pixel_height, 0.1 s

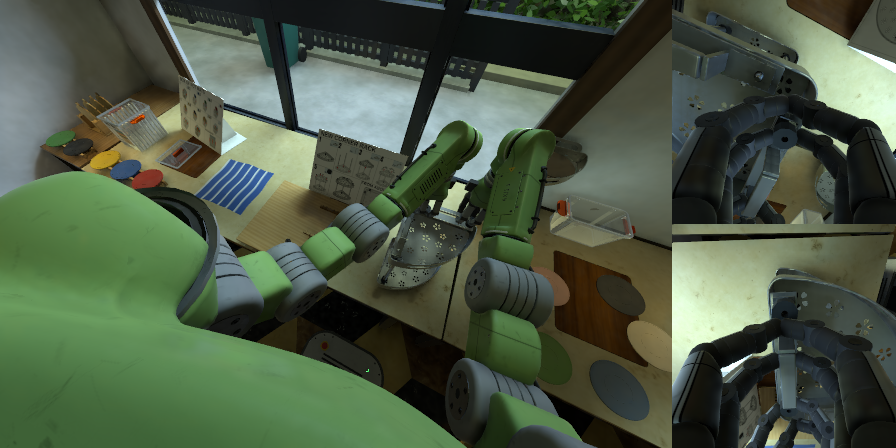R 395 568 381, 0 100 0, -43 0 -90, 0, tips 18 -7 142, 18 3 141, -18 15 146, -18 -10 145. L 275 585 425, 0 100 0, 5 0 100, 0, tips 18 8 141, 18 -2 139, -18 -15 145, -18 18 145. Base. Camera 905, 0 85 53, 100 0 0

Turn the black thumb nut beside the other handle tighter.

R465215337500500500500t500496501i500504502m500489496r500508497 L421207320500508499502t500507503i500491504m500507498r500490497 B500500500
